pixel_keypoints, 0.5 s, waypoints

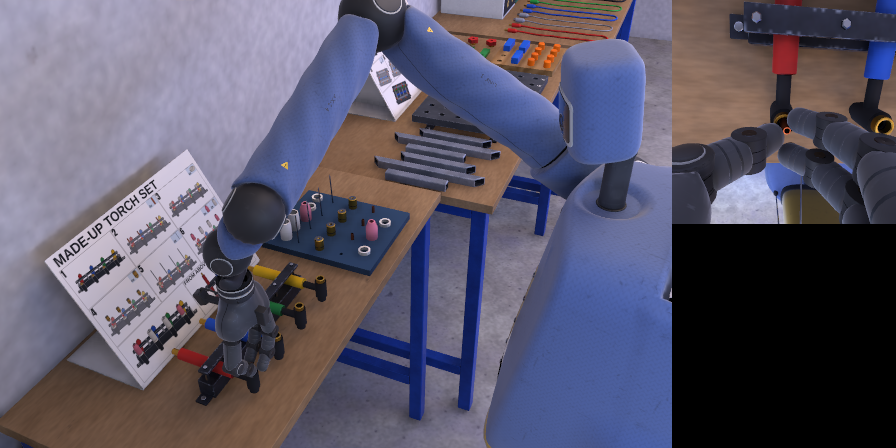R -147 243 1261, 7 76 64, 44 -60 67, 0, tips 0 -11 176, 15 12 179, -15 6 177. Base. Camera 998, -5 -81 -58

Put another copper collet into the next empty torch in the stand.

R406635500411715496421694504t500492500i500506500m500510501
